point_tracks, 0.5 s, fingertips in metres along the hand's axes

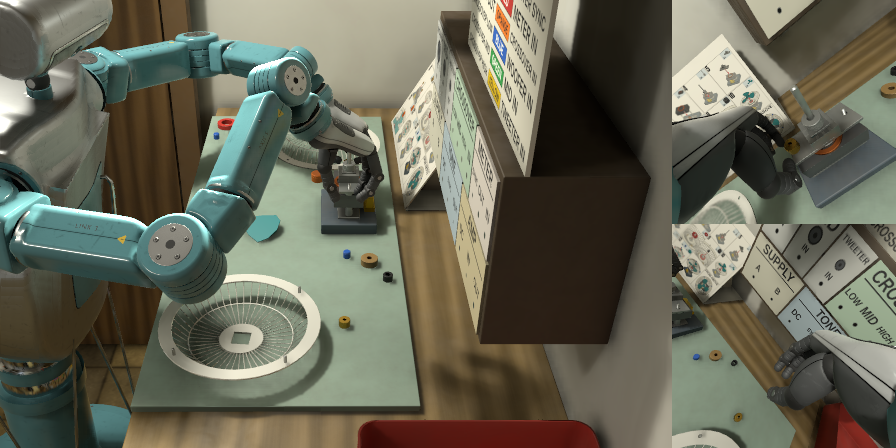R 18 -49 1223, 0 84 54, 97 -12 20, 24, tips 15 28 124, 24 66 125, 6 66 126. L 24 -121 1604, -1 90 44, -100 0 -2, 12, tips 18 -27 106, 18 -66 108, 6 -42 71. Base. Camera 1671, 1 -84 -54
0: (347.7, 121.3, 1.157)
1: (333.1, 193.0, 1.218)
2: (360.2, 189.8, 1.227)
3 thumb: (0.015, 0.028, 0.124)
4 index: (0.024, 0.066, 0.125)
5 middle: (0.006, 0.066, 0.126)
10: (347.6, 107.4, 1.552)
11: (339.0, 164.0, 1.604)
12: (354.5, 164.0, 1.605)
13 thumb: (0.018, -0.027, 0.106)
14 index: (0.018, -0.066, 0.108)
15 middle: (0.006, -0.042, 0.071)
base: (0.000, 0.000, 0.000)

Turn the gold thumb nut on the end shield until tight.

0: (347.7, 121.4, 1.157)
1: (333.0, 193.1, 1.218)
2: (360.3, 189.9, 1.227)
3 thumb: (0.015, 0.027, 0.124)
4 index: (0.024, 0.067, 0.125)
10: (342.7, 111.3, 1.541)
11: (334.2, 170.4, 1.580)
12: (350.0, 170.4, 1.581)
13 thumb: (0.017, -0.027, 0.106)
14 index: (0.018, -0.065, 0.108)
15 middle: (0.006, -0.043, 0.074)
